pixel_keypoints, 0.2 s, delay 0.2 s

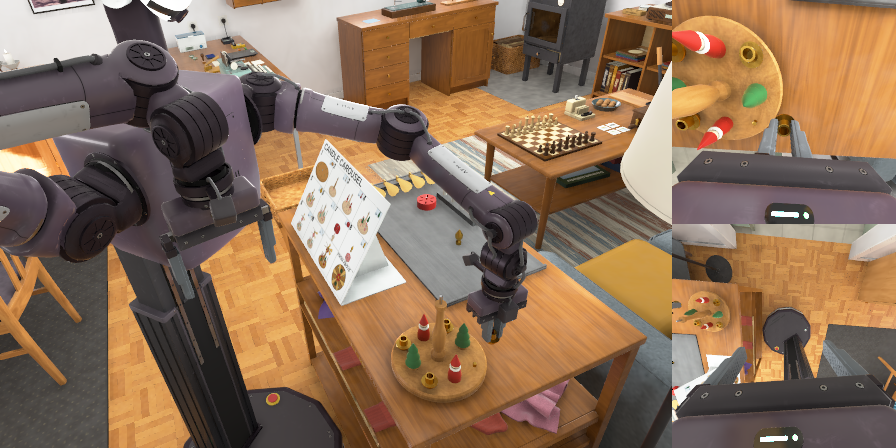R -146 63 650, 9 82 57, -85 36 -39, 110. L 332 232 1005, 9 81 57, 93 -27 25, 17. Base. Camera 1651, -9 -82 -57

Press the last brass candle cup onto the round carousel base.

R373457499 L650628458647687461641693462 B500500500
